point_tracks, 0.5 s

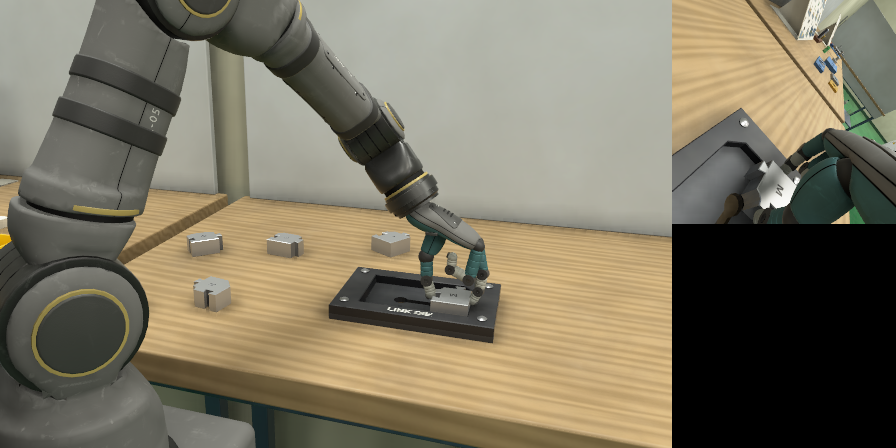R 140 83 728, -2 97 25, 94 11 -33, 25, tips 13 14 105, 13 65 106, 5 38 52. Base. Camera 341, 0 -95 -31
0: (458.6, 194.7, 0.698)
1: (432.9, 289.3, 0.735)
2: (469.8, 294.7, 0.721)
3: (0.013, 0.014, 0.105)
4: (0.013, 0.065, 0.106)
5: (0.005, 0.038, 0.052)
base: (0.000, 0.000, 0.000)

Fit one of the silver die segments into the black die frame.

0: (458.7, 191.3, 0.696)
1: (432.3, 286.2, 0.734)
2: (470.6, 291.7, 0.719)
3: (0.013, 0.013, 0.105)
4: (0.013, 0.066, 0.106)
